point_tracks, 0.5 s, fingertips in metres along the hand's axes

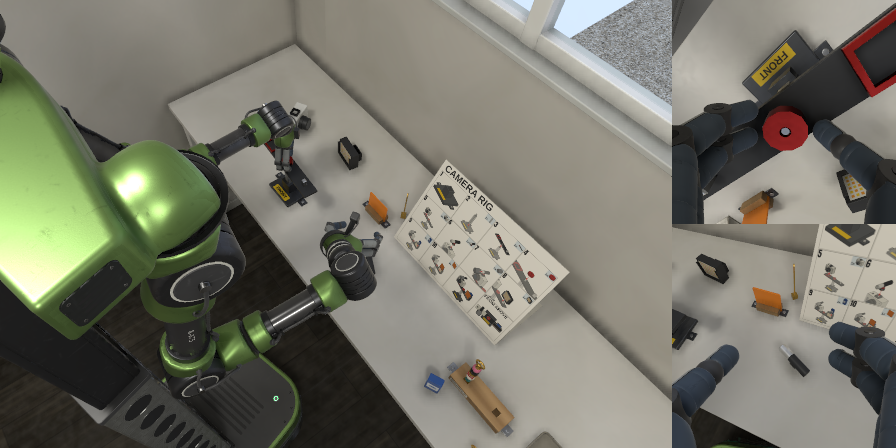R 54 21 1206, 36 -23 90, 88 40 -25, 69, tips 0 -44 146, 12 42 147, -12 42 147. L -145 -191 1503, -1 58 81, 19 -80 57, 42, tips 0 31 145, 12 -28 146, -12 -28 146. Base. Camera 2124, 0 -53 -85
0: (339.8, 245.4, 1.098)
1: (341.0, 224.2, 1.217)
2: (374.2, 239.4, 1.195)
3 thumb: (0.000, -0.044, 0.146)
4 index: (0.012, 0.042, 0.147)
5 middle: (-0.012, 0.042, 0.147)
10: (283.5, 129.6, 1.405)
11: (288.9, 151.5, 1.521)
12: (283.7, 166.6, 1.485)
13 thumb: (0.000, 0.031, 0.145)
14 index: (0.012, -0.028, 0.146)
15 middle: (-0.012, -0.028, 0.146)
base: (0.000, 0.000, 0.000)

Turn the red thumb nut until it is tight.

0: (339.9, 245.3, 1.098)
1: (341.0, 224.2, 1.218)
2: (374.3, 239.4, 1.195)
3 thumb: (0.000, -0.044, 0.145)
4 index: (0.012, 0.043, 0.147)
5 middle: (-0.012, 0.043, 0.147)
10: (281.0, 129.2, 1.402)
11: (279.5, 152.1, 1.516)
12: (292.4, 165.0, 1.484)
13 thumb: (0.000, 0.034, 0.146)
14 index: (0.012, -0.029, 0.146)
15 middle: (-0.012, -0.030, 0.147)
